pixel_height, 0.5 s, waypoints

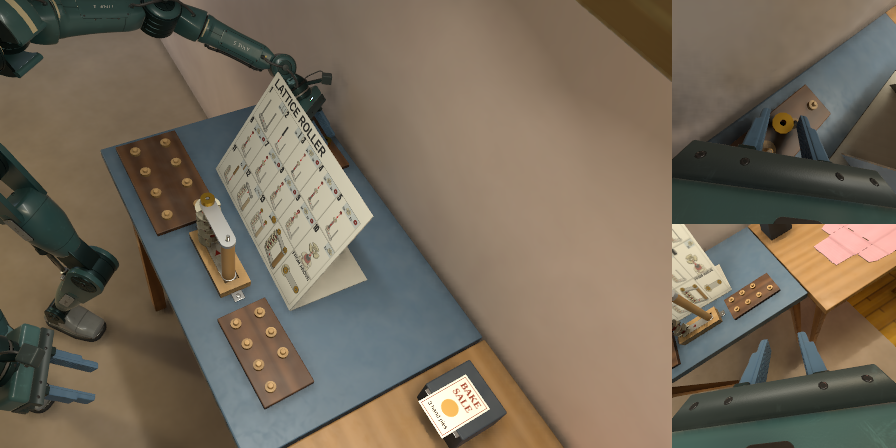R -259 914 328, 70 71 9, 13 0 -99, 39. L 123 1097 1062, 61 70 -38, -39 -16 -91, 38. Base. Camera 1131, 11 81 58, 99 -13 0

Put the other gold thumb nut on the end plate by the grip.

R085381217 L325136034500500500463 B500500500
